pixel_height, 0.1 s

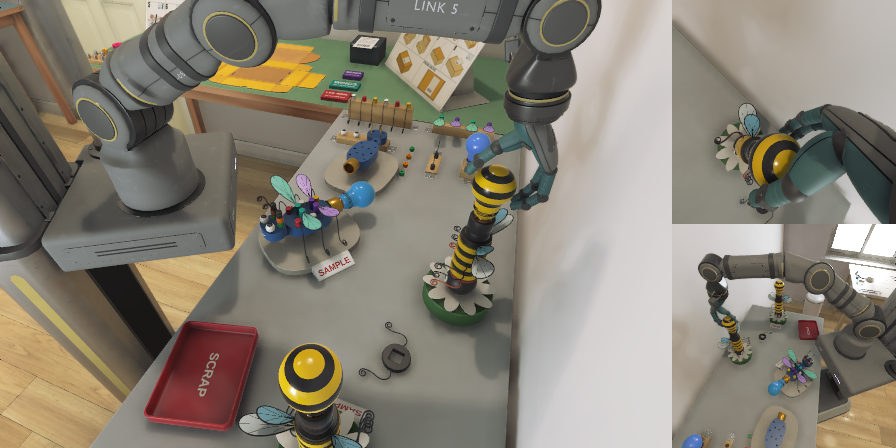R 214 326 411, -44 88 17, 82 48 -32, 66, tips 13 0 105, 20 79 105, 6 78 105. Base. Camera 594, -1 70 72, 100 2 0

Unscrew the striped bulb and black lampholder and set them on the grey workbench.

R494183269499577500499t500500500i500500500m500500500 B500500500
